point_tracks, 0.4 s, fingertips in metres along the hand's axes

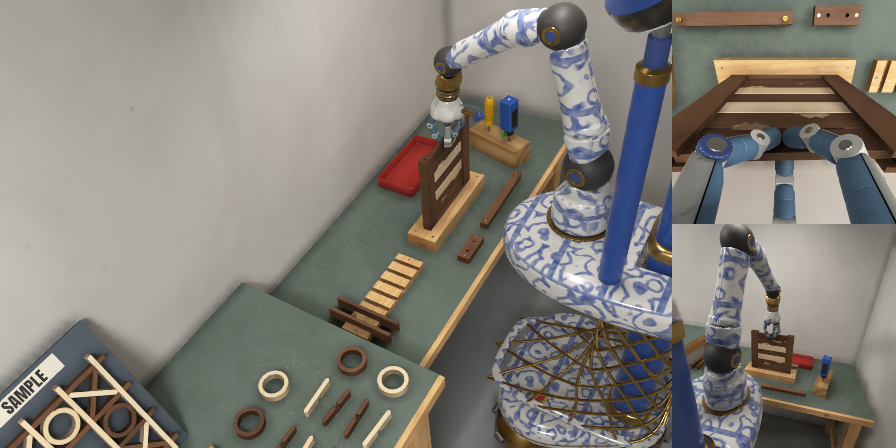R 302 -229 1785, 10 68 73, -90 38 -23, 8, tips 0 -12 145, 9 3 143, -13 8 146. Base. Camera 1395, -15 -71 -69
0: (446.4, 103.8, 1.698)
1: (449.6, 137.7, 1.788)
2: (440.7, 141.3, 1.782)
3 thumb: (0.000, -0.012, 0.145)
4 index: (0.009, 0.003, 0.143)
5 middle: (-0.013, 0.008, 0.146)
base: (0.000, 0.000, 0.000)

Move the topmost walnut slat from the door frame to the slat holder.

0: (445.3, 88.1, 1.662)
1: (447.3, 124.0, 1.752)
2: (440.9, 126.5, 1.747)
3 thumb: (0.000, -0.007, 0.143)
4 index: (0.004, 0.003, 0.142)
5 middle: (-0.002, 0.002, 0.141)
